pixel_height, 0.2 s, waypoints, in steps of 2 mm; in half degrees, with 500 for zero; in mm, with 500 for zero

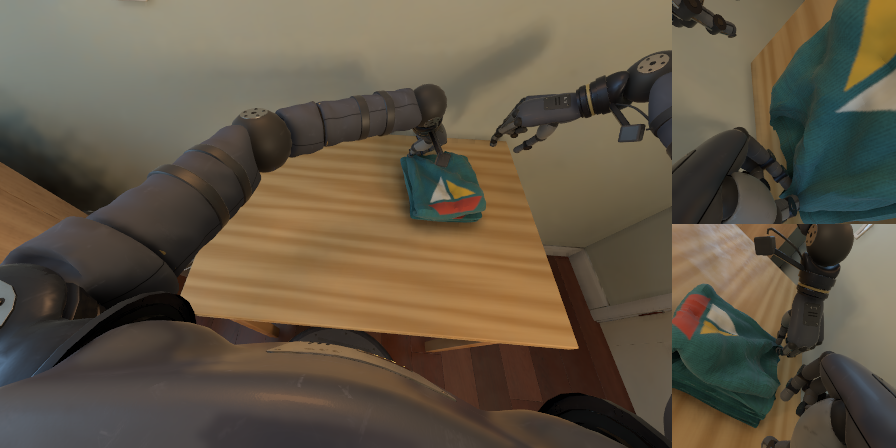R 401 423 451, -5 99 16, -96 -9 26, 25, tips 15 19 124, 15 75 125, 7 43 74, -10 40 66, -22 39 59. L 217 503 505, -27 92 29, -92 -16 -36, 0, tips 15 -36 124, 17 -57 125, 6 -44 69, -10 -41 60, -21 -39 55. Camera 1340, 0 87 49, 100 0 0

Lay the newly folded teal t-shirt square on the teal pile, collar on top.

R506144459500500500499t500500500i500500500m500500500r500500500l500500500 L414152418501499486528t500520500i498480499m500500505r500500502l501500501
